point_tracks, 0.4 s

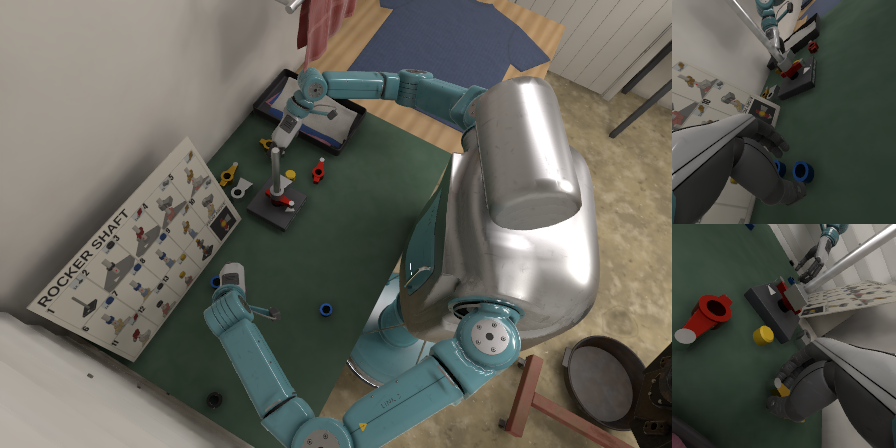R -163 -212 1189, -31 31 90, -51 75 -43, 22, tips 15 28 124, 21 65 125, 5 64 125. L -232 155 967, -16 43 89, 20 89 -40, 49, tips 15 -15 124, 21 -79 125, 4 -79 125. Base. Camera 1012, 11 -43 -90
0: (287.4, 128.2, 1.082)
1: (282.8, 145.0, 1.198)
2: (274.7, 154.6, 1.180)
3: (0.015, 0.028, 0.124)
4: (0.021, 0.065, 0.125)
5: (0.005, 0.064, 0.125)
10: (233.1, 272.4, 0.861)
11: (237.7, 303.4, 0.953)
12: (234.6, 275.2, 0.981)
13: (0.015, -0.015, 0.124)
14: (0.021, -0.079, 0.125)
15: (0.004, -0.079, 0.125)
base: (0.000, 0.000, 0.000)

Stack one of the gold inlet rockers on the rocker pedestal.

0: (287.4, 128.2, 1.082)
1: (281.9, 146.1, 1.196)
2: (275.6, 153.5, 1.182)
3: (0.015, 0.033, 0.124)
4: (0.021, 0.056, 0.126)
5: (0.004, 0.064, 0.126)
10: (233.2, 272.2, 0.860)
11: (237.8, 303.4, 0.953)
12: (234.6, 274.9, 0.981)
